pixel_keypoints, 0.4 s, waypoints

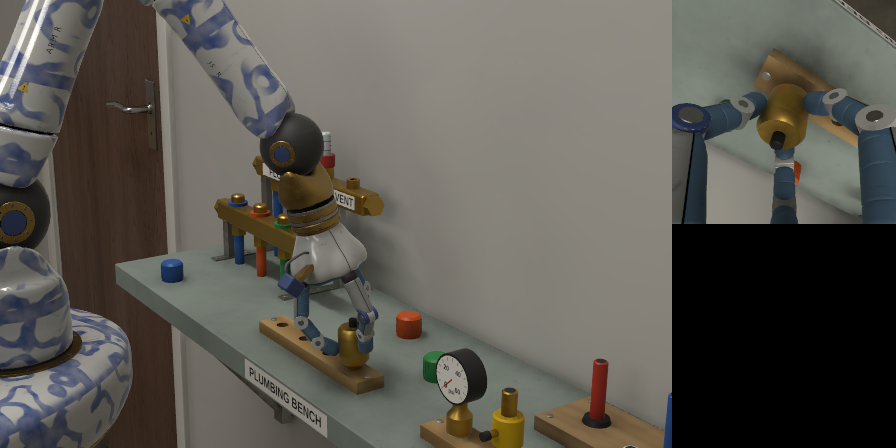R 21 139 1260, 28 91 29, -52 -10 85, 34, tips 0 -24 146, 22 13 146, -21 13 146. Base. Camera 541, 0 -96 -28

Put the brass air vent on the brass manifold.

R490469519526604527506597515t500510496i487491494m511493494 B500500500
